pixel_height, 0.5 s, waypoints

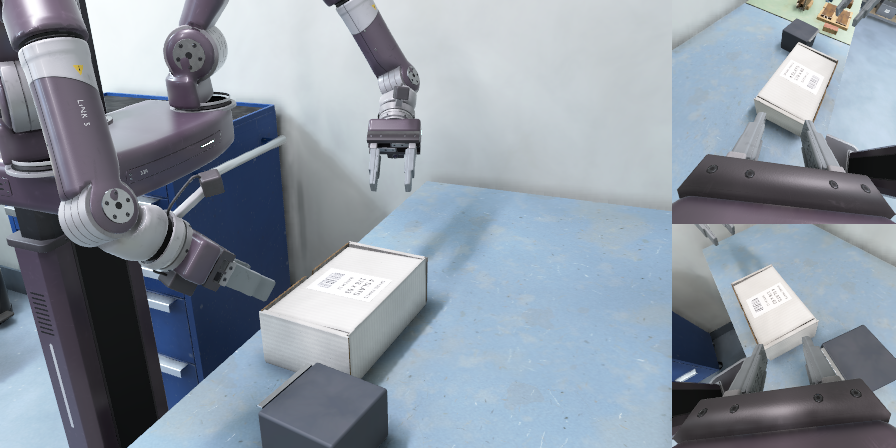R -131 388 729, 59 65 48, 63 1 -78, 50. L 79 383 1065, -14 65 -75, -98 0 19, 50. Base. Camera 571, -2 40 92, 100 5 0

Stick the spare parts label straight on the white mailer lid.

done
